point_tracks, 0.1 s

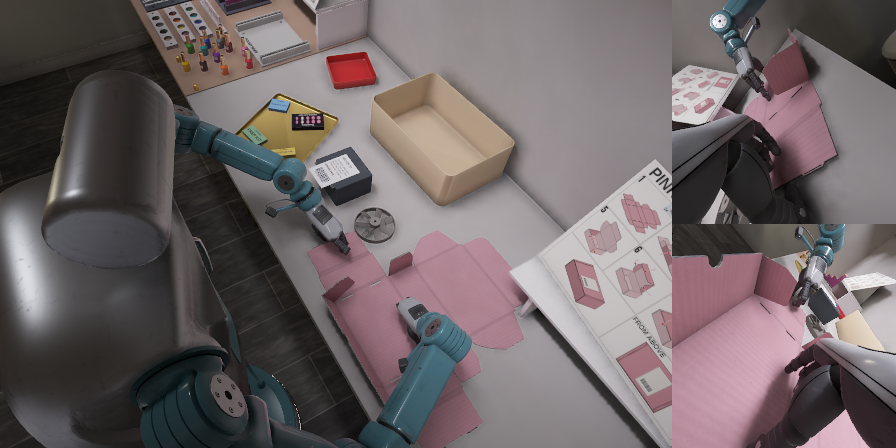R 169 234 1082, 11 52 84, -36 -77 53, 68, tips 16 -12 122, 16 99 125, 6 43 74. L -4 57 1224, 20 55 81, -71 -49 51, 29, tips 16 -17 107, 16 -77 108, 6 -44 74. Base. Camera 1030, 1 -58 -81
0: (411.1, 306.9, 0.980)
1: (418.7, 344.7, 1.058)
2: (401.4, 310.0, 1.105)
3: (0.016, -0.012, 0.122)
4: (0.016, 0.099, 0.125)
5: (0.006, 0.043, 0.074)
10: (323.0, 218.9, 1.127)
11: (326.7, 240.3, 1.236)
12: (340.2, 250.1, 1.211)
13: (0.016, -0.017, 0.107)
14: (0.016, -0.077, 0.108)
15: (0.006, -0.044, 0.074)
base: (0.000, 0.000, 0.000)

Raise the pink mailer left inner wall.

0: (409.5, 311.2, 0.994)
1: (415.5, 346.2, 1.074)
2: (401.3, 317.8, 1.113)
3: (0.019, -0.008, 0.122)
4: (0.018, 0.090, 0.127)
5: (0.006, 0.044, 0.075)
10: (325.2, 222.1, 1.125)
11: (328.6, 243.4, 1.234)
12: (342.2, 253.3, 1.209)
14: (0.016, -0.077, 0.107)
15: (0.006, -0.044, 0.075)
